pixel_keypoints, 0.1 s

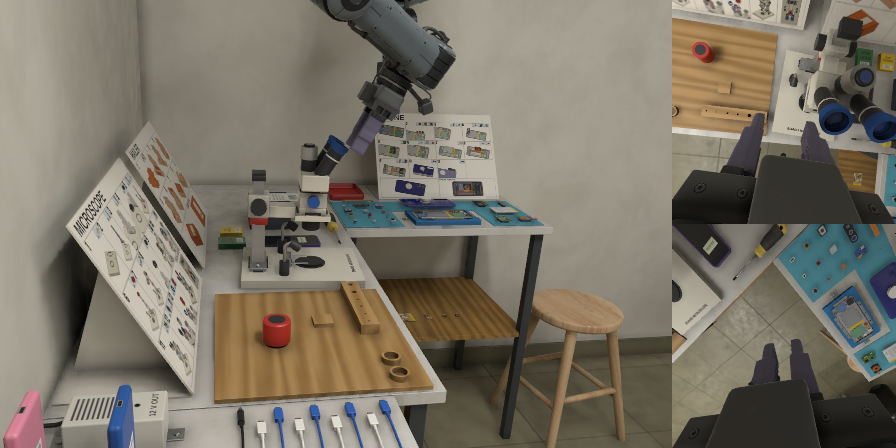R 144 -290 1507, -5 95 31, 34 -28 90, 17. L 41 -157 1171, -51 84 21, -13 -31 94, 44. Base. Camera 515, 5 -95 -31

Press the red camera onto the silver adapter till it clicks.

R559255500 L543306465509385473515397459 B500500500
